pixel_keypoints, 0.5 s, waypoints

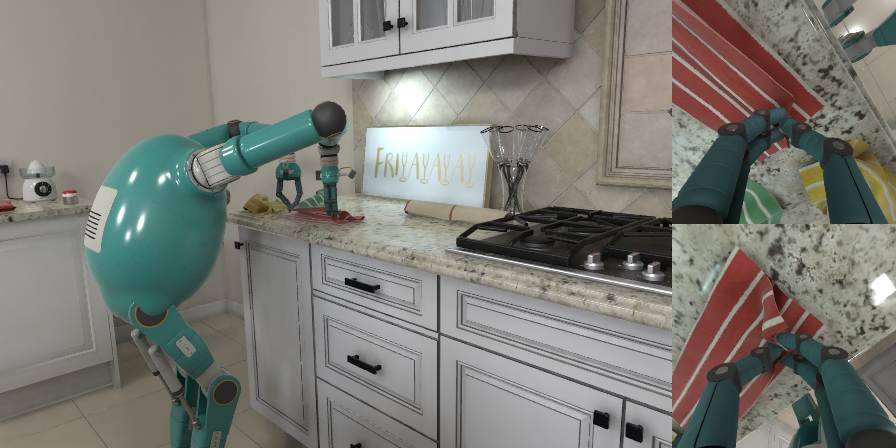R -12 -42 1752, 6 98 20, -8 20 -98, 0, tips 0 -11 144, 12 2 145, -12 0 146. L -158 -68 1907, 6 98 19, -100 4 8, 0, tips 0 5 145, 12 -5 147, -12 -4 147. Base. Camera 1242, -3 -98 -19

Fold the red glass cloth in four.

R492431499494485498494487498t500524486i500482489m500481489 L451425500449476500455475500t500475484i500523487m500521488
